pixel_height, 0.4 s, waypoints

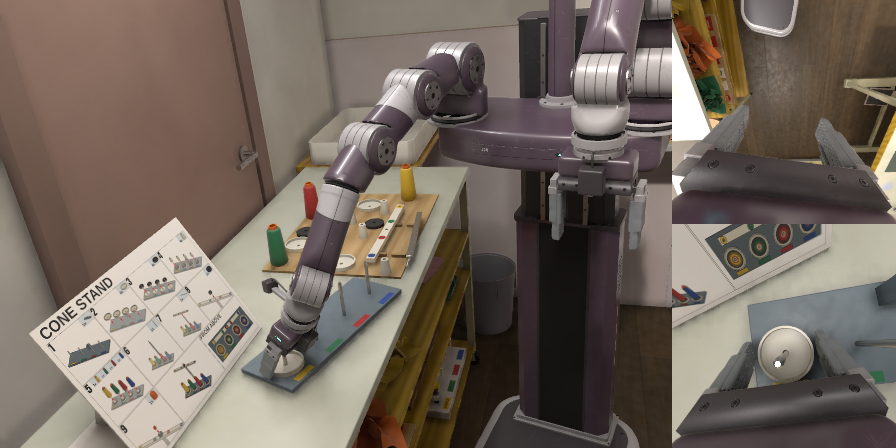R -211 760 1049, -40 87 30, 58 -1 81, 84. L 316 449 832, 0 100 0, 85 0 -53, 94. Base. Camera 795, -6 42 91, 99 13 0

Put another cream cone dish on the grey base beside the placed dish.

R281354040500500500500 L594233346 B500500500
